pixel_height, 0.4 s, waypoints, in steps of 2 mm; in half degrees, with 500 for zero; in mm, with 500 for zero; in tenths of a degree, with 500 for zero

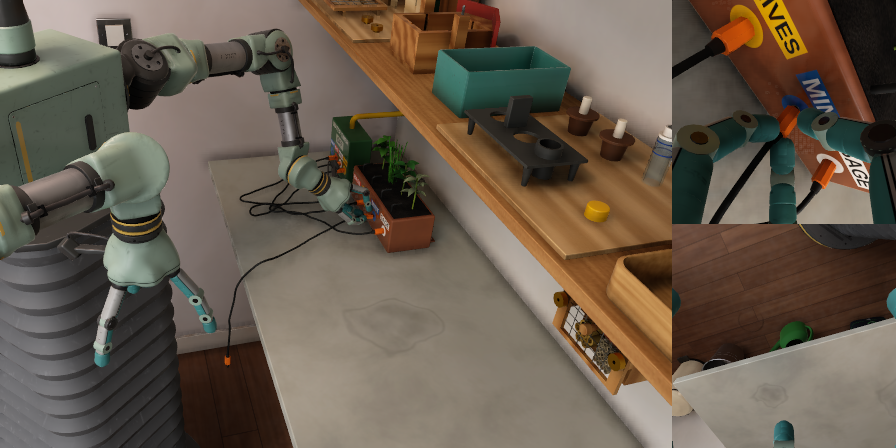R -212 614 655, 0 100 0, 51 0 86, 142, tips 0 -82 147, 71 41 147, -71 41 147. L 134 907 1412, 73 64 24, 61 -77 19, 13, tips 0 19 146, 10 -7 144, -10 -7 145. Base. Camera 1765, 4 56 83, 100 -7 0

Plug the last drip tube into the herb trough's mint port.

R149319575 L367210431509500472488i490508494m512507493 B500500499
